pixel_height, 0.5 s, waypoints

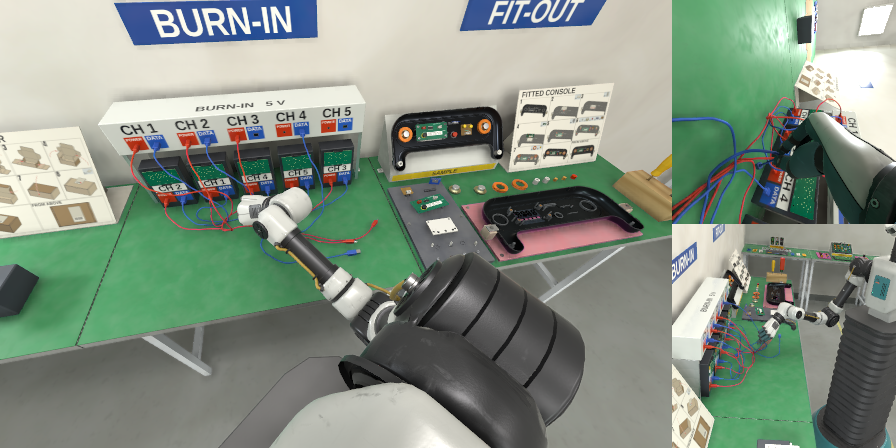R -220 585 529, -14 70 70, -98 0 -20, 0, tips 16 39 125, 17 52 126, 7 44 69, -10 40 61, -21 40 55. Base. Head -49 49. Camera 688, 1 76 65, 100 -2 0

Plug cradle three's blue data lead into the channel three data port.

R257211134501500500500t501511496i501489496m500500494r500501496l500501496 B500500499 E502500
